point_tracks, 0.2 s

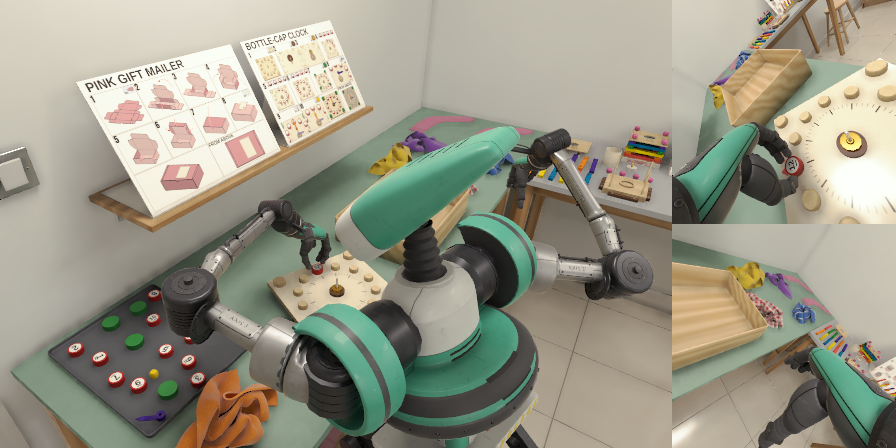R 498 -84 1259, -3 84 54, 11 -54 84, 96, tips 15 -12 123, 21 106 124, 4 106 125, -13 107 122, -28 104 102. L -57 101 1221, -1 84 54, -74 36 -57, 27, tips 16 -26 124, 23 -68 125, 6 -66 125, -10 -43 56, -22 -41 51. Base. Camera 824, 1 -84 -55
0: (525.7, 152.8, 1.194)
1: (519.5, 203.2, 1.211)
2: (510.3, 183.0, 1.308)
3: (0.015, -0.012, 0.123)
4: (0.021, 0.106, 0.124)
5: (0.004, 0.106, 0.125)
6: (-0.013, 0.107, 0.122)
7: (-0.028, 0.104, 0.102)
10: (313.0, 222.9, 1.156)
11: (307.1, 264.1, 1.207)
12: (320.4, 257.1, 1.234)
13: (0.016, -0.026, 0.124)
14: (0.023, -0.068, 0.125)
15: (0.006, -0.066, 0.125)
16: (-0.010, -0.043, 0.056)
17: (-0.022, -0.041, 0.051)
base: (0.000, 0.000, 0.000)

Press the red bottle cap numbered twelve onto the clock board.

0: (525.7, 152.8, 1.193)
1: (519.5, 203.2, 1.210)
2: (510.4, 183.0, 1.307)
10: (302.9, 222.0, 1.124)
11: (296.3, 265.3, 1.171)
12: (312.1, 256.4, 1.204)
13: (0.016, -0.021, 0.124)
14: (0.023, -0.072, 0.125)
15: (0.006, -0.072, 0.125)
16: (-0.010, -0.042, 0.057)
17: (-0.021, -0.039, 0.053)
